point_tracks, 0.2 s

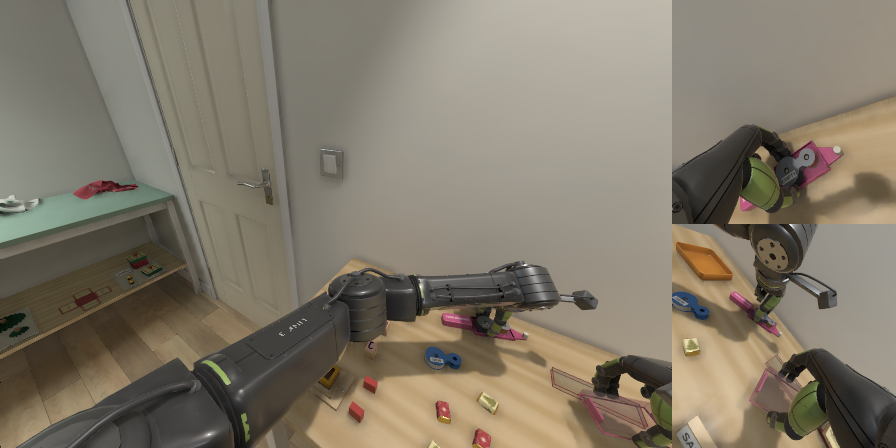R 435 287 362, 0 89 45, 23 -44 87, 49, tips 15 16 124, 24 80 125, 6 80 125, -10 43 55, -22 42 50. L 366 237 582, 1 89 45, -21 44 -87, 40, tips 15 -19 125, 24 -74 126, 6 -74 126, -10 -40 66, -21 -39 60. Base. Camera 499, 0 -89 -46
0: (674.5, 363.2, 0.308)
1: (644.0, 441.2, 0.332)
2: (606.5, 389.5, 0.392)
3: (0.015, 0.016, 0.124)
4: (0.024, 0.080, 0.125)
5: (0.006, 0.080, 0.125)
6: (-0.010, 0.043, 0.055)
7: (-0.022, 0.042, 0.050)
10: (501.0, 282.0, 0.528)
11: (490.3, 331.2, 0.556)
12: (482.0, 311.4, 0.608)
13: (0.015, -0.019, 0.125)
14: (0.024, -0.074, 0.126)
15: (0.006, -0.074, 0.126)
16: (-0.010, -0.040, 0.066)
17: (-0.021, -0.039, 0.060)
base: (0.000, 0.000, 0.000)

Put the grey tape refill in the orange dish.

0: (674.6, 363.2, 0.308)
1: (639.4, 434.8, 0.339)
2: (610.0, 394.2, 0.385)
3: (0.019, 0.060, 0.108)
4: (0.022, 0.055, 0.119)
5: (0.005, 0.056, 0.118)
7: (-0.021, 0.041, 0.051)
10: (501.0, 282.0, 0.528)
11: (489.2, 328.4, 0.563)
12: (483.0, 313.8, 0.601)
13: (0.015, -0.021, 0.124)
14: (0.023, -0.072, 0.126)
15: (0.006, -0.072, 0.125)
17: (-0.021, -0.039, 0.059)
